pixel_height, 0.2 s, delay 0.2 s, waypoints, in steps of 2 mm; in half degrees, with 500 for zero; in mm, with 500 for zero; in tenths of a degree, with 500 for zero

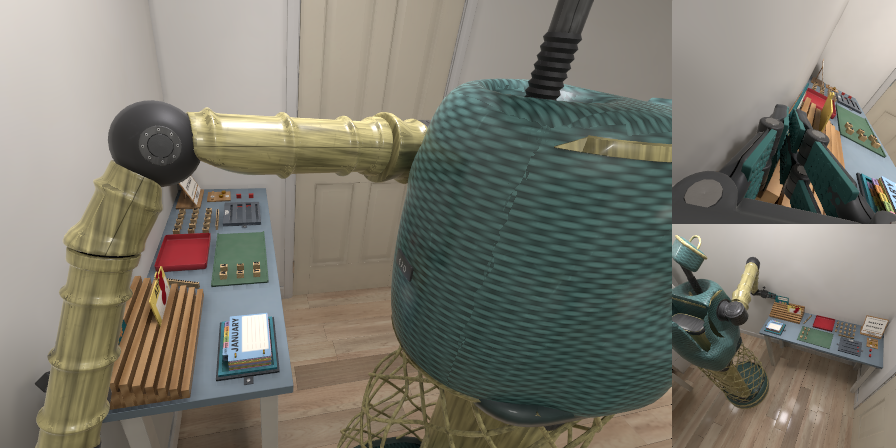R -449 631 475, -43 20 88, 89 -10 45, 4. Base. Camera 1596, 4 50 87, 100 -8 0

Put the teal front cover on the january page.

R087348499497505508496 B500500501
